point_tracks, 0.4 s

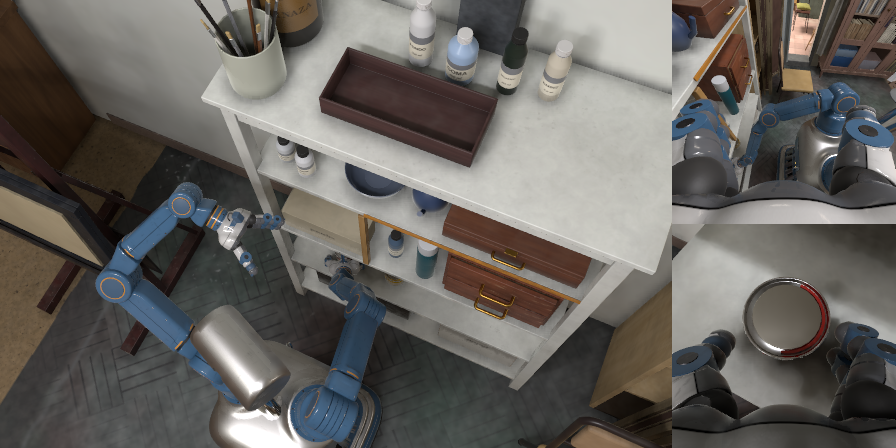R 34 126 2524, 6 -39 92, 100 -1 -7, 93, tips 0 -59 116, 15 57 118, -15 57 118. L -180 51 1719, 85 50 15, -39 80 -46, 115, tips 0 72 116, 15 -71 117, -15 -71 117. Camera 2871, -7 -39 -92
0: (342.7, 272.6, 2.414)
1: (328.9, 257.7, 2.528)
2: (360.0, 257.5, 2.520)
3: (0.000, -0.059, 0.116)
4: (0.015, 0.057, 0.118)
5: (-0.015, 0.057, 0.118)
10: (219.8, 219.3, 1.702)
11: (250.2, 266.2, 1.689)
12: (274.0, 222.0, 1.750)
13: (0.000, 0.072, 0.116)
14: (0.015, -0.071, 0.117)
15: (-0.015, -0.071, 0.117)

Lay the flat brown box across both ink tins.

0: (339.4, 294.0, 2.356)
1: (325.3, 277.8, 2.470)
2: (357.2, 277.7, 2.462)
4: (0.015, 0.058, 0.117)
10: (219.8, 219.4, 1.701)
11: (250.2, 266.3, 1.688)
12: (274.0, 222.1, 1.750)
